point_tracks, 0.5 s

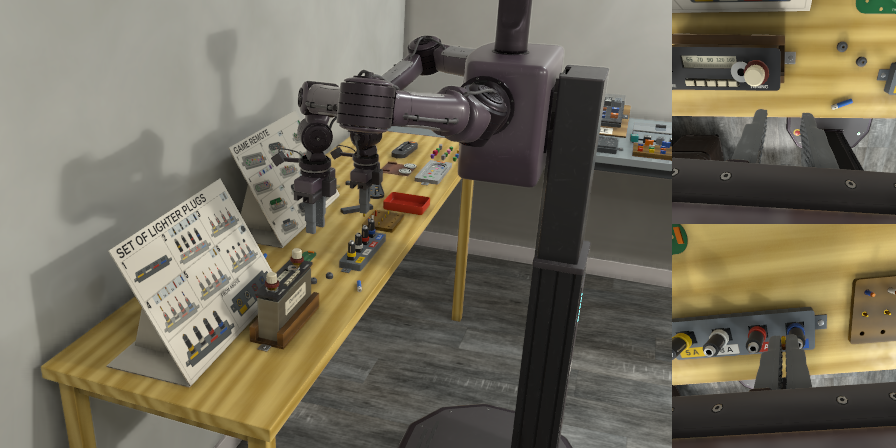R 78 -44 2007, -1 92 40, 37 -37 85, 4. L -46 1 1639, -1 92 39, 44 -35 83, 32. Base. Camera 1661, 1 -92 -40
0: (364.5, 165.3, 1.960)
1: (362.0, 208.5, 1.997)
2: (365.0, 205.5, 2.018)
10: (314.2, 172.6, 1.592)
11: (319.8, 219.6, 1.661)
12: (309.0, 227.7, 1.618)
base: (0.000, 0.000, 0.000)

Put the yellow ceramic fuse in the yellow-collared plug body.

0: (353.4, 178.5, 1.846)
1: (351.3, 223.9, 1.885)
2: (354.0, 221.1, 1.902)
10: (313.9, 172.8, 1.592)
11: (319.5, 219.8, 1.661)
12: (308.7, 227.9, 1.618)
